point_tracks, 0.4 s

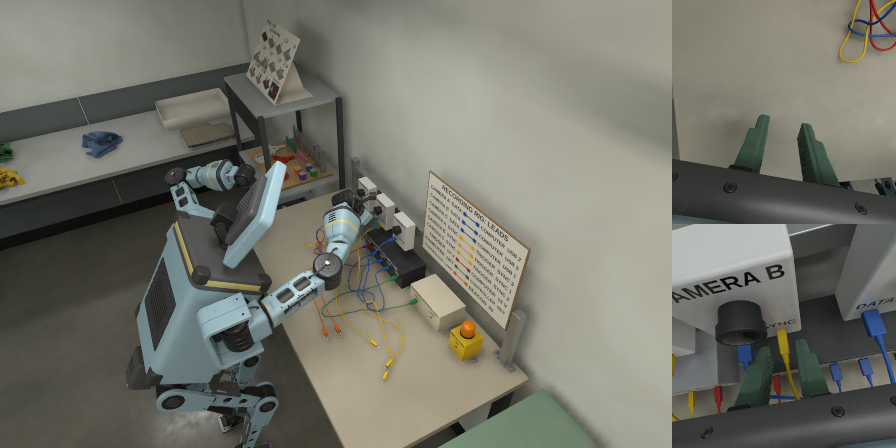R 157 -2 1801, 61 40 68, 44 55 -71, 25. L -287 -53 1945, 37 68 63, 19 61 -77, 31. Base. Camera 1310, -4 -78 -63
0: (357.1, 209.8, 1.719)
1: (371.7, 219.3, 1.817)
2: (377.4, 225.5, 1.785)
10: (254.5, 190.2, 1.870)
11: (268.5, 214.1, 1.926)
12: (267.7, 207.2, 1.965)
base: (0.000, 0.000, 0.000)

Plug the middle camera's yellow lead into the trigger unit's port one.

0: (350.5, 206.6, 1.694)
1: (365.8, 216.5, 1.792)
2: (371.5, 222.7, 1.760)
10: (254.4, 190.3, 1.870)
11: (268.4, 214.1, 1.926)
12: (267.6, 207.2, 1.965)
